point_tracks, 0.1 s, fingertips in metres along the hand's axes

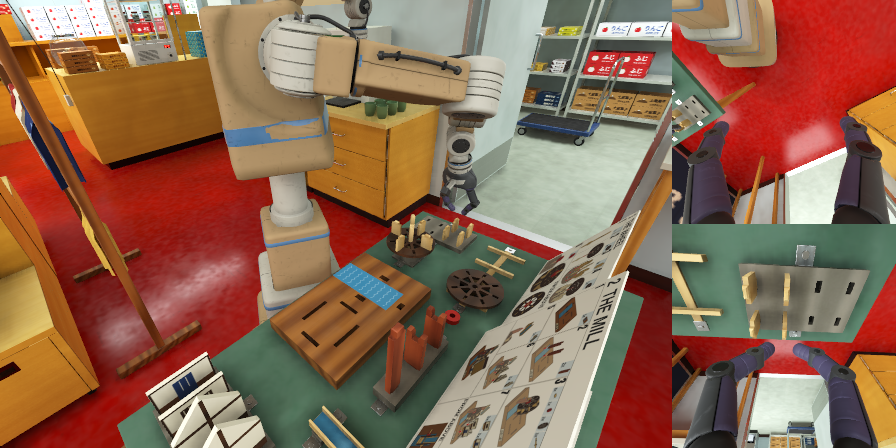R 358 -45 960, 23 70 68, -71 -36 61, 20, tips 0 -19 146, 0 18 146. L 79 -473 1141, 5 84 55, -27 -52 81, 126, tips 0 75 146, 0 -74 147. Base. Camera 597, -4 -83 -55
0: (458.3, 175.1, 0.878)
1: (463.8, 210.1, 0.947)
2: (450.9, 205.5, 0.972)
3 thumb: (0.000, -0.019, 0.146)
4 index: (0.000, 0.018, 0.146)
10: (357.4, 47.9, 1.075)
11: (351.2, 83.2, 1.200)
12: (365.0, 90.8, 1.081)
13 thumb: (0.000, 0.075, 0.146)
14 index: (0.000, -0.074, 0.147)
base: (0.000, 0.000, 0.000)

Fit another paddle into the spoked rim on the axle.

0: (458.1, 177.6, 0.882)
1: (463.6, 212.3, 0.951)
2: (450.7, 207.7, 0.976)
3 thumb: (0.000, -0.019, 0.145)
4 index: (0.000, 0.019, 0.146)
10: (357.5, 47.9, 1.075)
11: (351.2, 83.2, 1.200)
12: (365.0, 90.8, 1.081)
